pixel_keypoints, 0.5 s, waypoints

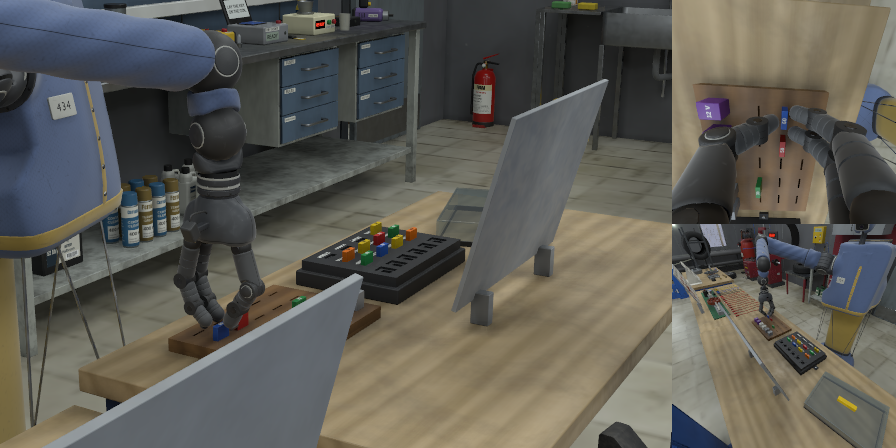R -166 127 1610, -1 96 28, -87 -15 48, 12, tips 0 -18 176, 15 17 178, -15 17 178. Base. Camera 624, 1 -96 -27

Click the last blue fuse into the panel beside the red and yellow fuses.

R383521502395644501375637503t500500500i500500500m500499500 B500500500
